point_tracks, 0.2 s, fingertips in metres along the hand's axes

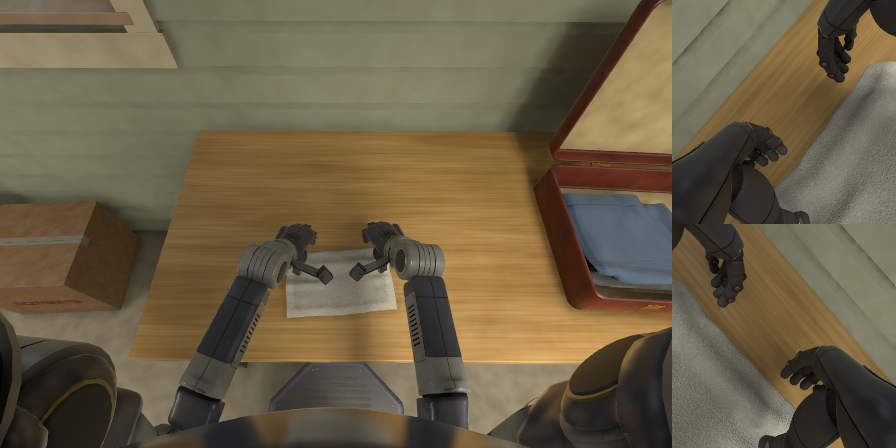R 96 73 774, 1 47 88, -31 -84 45, 70, tips 15 4 124, 21 89 125, 4 89 125, -13 90 121, -27 88 110. L -77 78 770, -1 47 88, -30 84 -45, 69, tips 15 -5 124, 21 -89 125, 4 -89 125, -13 -89 122, -27 -89 109. Base. Head 1 60. Camera 1560, 0 -50 -87
0: (379.4, 230.5, 0.668)
1: (380.5, 268.8, 0.753)
2: (367.2, 237.0, 0.794)
3 thumb: (0.015, 0.004, 0.124)
4 index: (0.021, 0.089, 0.125)
5 middle: (0.004, 0.089, 0.125)
6 ring: (-0.013, 0.090, 0.121)
7 little: (-0.027, 0.088, 0.110)
10: (298.9, 233.1, 0.664)
11: (297.1, 271.1, 0.750)
12: (309.7, 239.0, 0.790)
13 thumb: (0.015, -0.005, 0.124)
14 index: (0.021, -0.089, 0.125)
15 middle: (0.004, -0.089, 0.125)
16 ring: (-0.013, -0.089, 0.122)
17 little: (-0.027, -0.089, 0.109)
base: (0.000, 0.000, 0.000)
head: (0.018, 1.048)

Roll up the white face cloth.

0: (378.5, 231.1, 0.680)
1: (379.8, 269.5, 0.764)
2: (366.7, 238.2, 0.806)
7 little: (-0.028, 0.092, 0.108)
10: (299.4, 234.4, 0.675)
11: (297.6, 272.2, 0.760)
12: (310.0, 240.5, 0.801)
13 thumb: (0.015, -0.004, 0.124)
17 little: (-0.028, -0.091, 0.108)
head: (0.020, 1.046)
